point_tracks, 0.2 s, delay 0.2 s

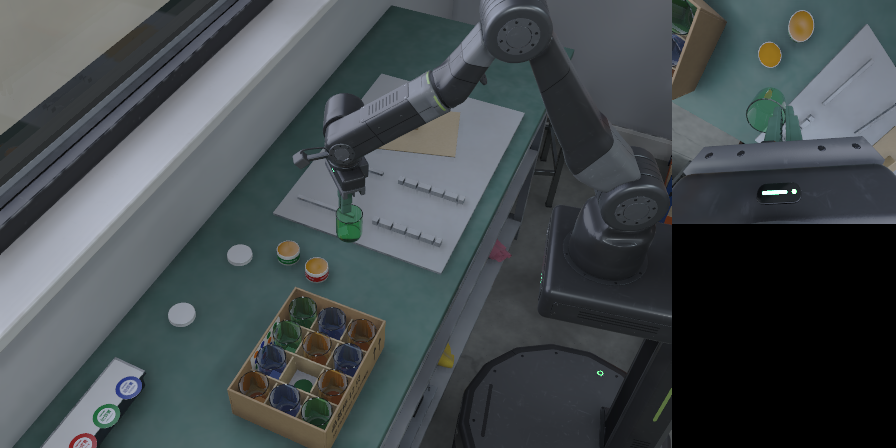R 18 -39 1531, 1 69 72, -33 -68 66, 5. Base. Camera 2066, -1 -69 -72
0: (343.7, 160.3, 1.444)
1: (346.0, 208.2, 1.523)
2: (341.9, 200.3, 1.539)
base: (0.000, 0.000, 0.000)

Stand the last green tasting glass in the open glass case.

0: (328.9, 196.4, 1.376)
1: (331.6, 243.9, 1.456)
2: (328.3, 236.9, 1.469)
